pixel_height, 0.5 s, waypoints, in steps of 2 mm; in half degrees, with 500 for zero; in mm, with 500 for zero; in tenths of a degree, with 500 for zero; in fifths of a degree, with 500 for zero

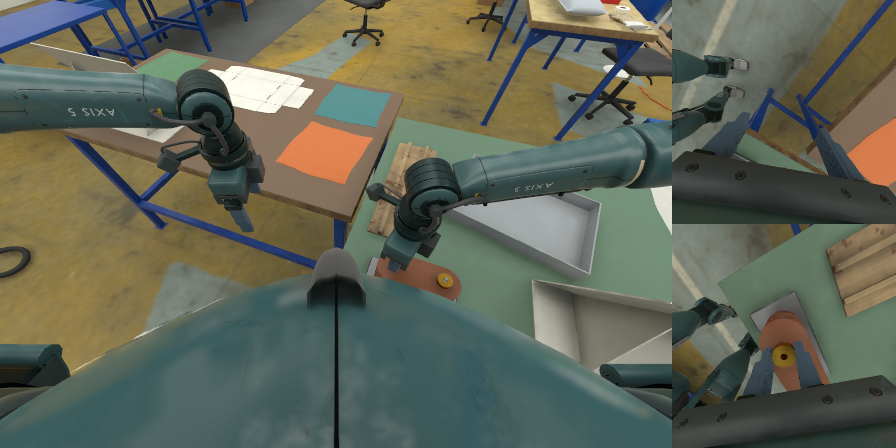R 123 457 233, 0 100 1, 56 0 83, 27. L -166 386 313, 0 100 0, -4 0 100, 86. Base. Head 0 55. Camera 1420, 0 82 57, 100 0 0

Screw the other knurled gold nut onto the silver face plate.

R396260479500500499473 L250205517 B500500500 E500500
